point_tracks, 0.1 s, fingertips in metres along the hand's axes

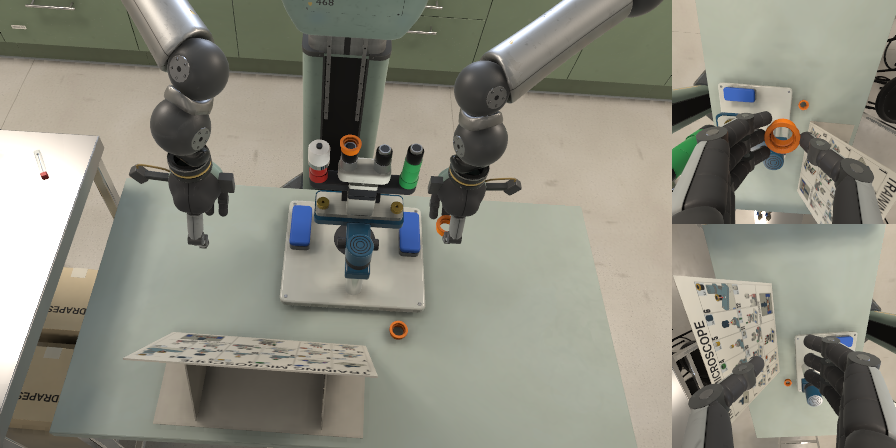R -215 -1 932, -5 55 84, 4 -84 55, 45, tips 0 -32 145, 23 31 146, 0 31 146, -23 31 147. L 201 0 1019, -3 52 85, -4 85 -53, 36, tips 0 26 145, 23 -22 146, 0 -28 147, -23 -23 146. Base. Camera 1182, 5 -54 -84
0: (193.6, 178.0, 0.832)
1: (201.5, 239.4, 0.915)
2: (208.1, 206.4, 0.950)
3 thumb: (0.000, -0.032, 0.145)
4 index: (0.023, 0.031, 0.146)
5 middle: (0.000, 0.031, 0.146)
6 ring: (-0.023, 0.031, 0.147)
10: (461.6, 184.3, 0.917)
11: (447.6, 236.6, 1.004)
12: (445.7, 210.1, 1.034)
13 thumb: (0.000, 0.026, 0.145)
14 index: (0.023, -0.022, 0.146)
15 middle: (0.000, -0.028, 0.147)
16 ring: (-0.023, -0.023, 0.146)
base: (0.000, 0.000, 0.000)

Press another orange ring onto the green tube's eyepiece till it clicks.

0: (193.6, 177.9, 0.832)
1: (201.5, 239.5, 0.914)
2: (208.2, 206.3, 0.950)
4 index: (0.023, 0.030, 0.147)
5 middle: (0.000, 0.032, 0.146)
10: (456.2, 153.7, 0.907)
11: (442.1, 205.3, 0.998)
12: (440.9, 186.0, 1.020)
13 thumb: (0.000, 0.022, 0.144)
14 index: (0.023, -0.023, 0.146)
15 middle: (0.000, -0.021, 0.146)
